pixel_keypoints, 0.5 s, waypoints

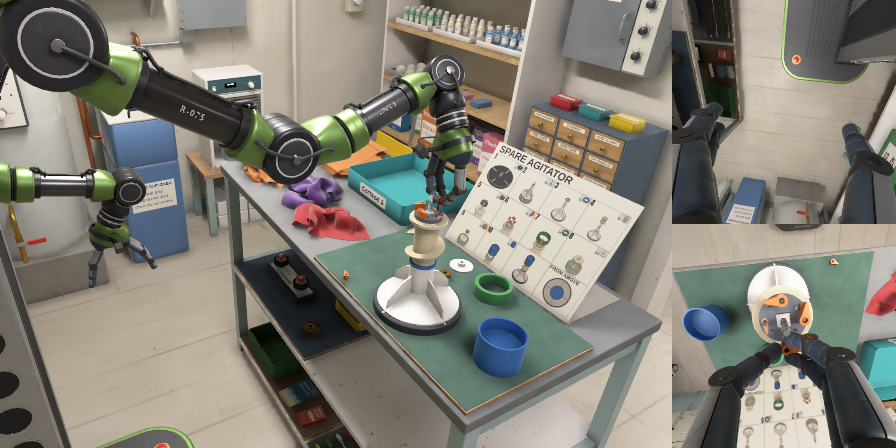R 218 -55 1102, -7 83 55, -49 -51 71, 1, tips 0 -10 145, 12 9 147, -12 7 147. L -539 121 1359, 6 84 54, -86 32 -40, 126, tips 0 75 145, 12 -74 147, -12 -74 147. Base. Camera 1645, 3 -87 -50

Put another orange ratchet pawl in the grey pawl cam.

R615383501606465503601460499t500504499i500496499m500497499 L274511500 B500500500
